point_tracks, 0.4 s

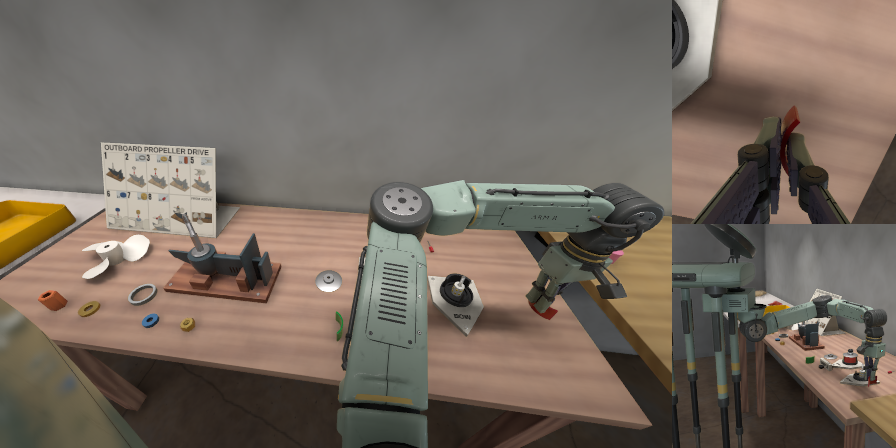R 462 171 549, 0 79 61, 99 -8 10, 4. Base. Camera 561, 0 -79 -61
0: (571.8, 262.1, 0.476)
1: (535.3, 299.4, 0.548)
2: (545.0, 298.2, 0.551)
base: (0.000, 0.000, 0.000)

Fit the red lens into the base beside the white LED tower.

0: (560.3, 256.6, 0.478)
1: (525.2, 292.0, 0.556)
2: (535.7, 296.1, 0.547)
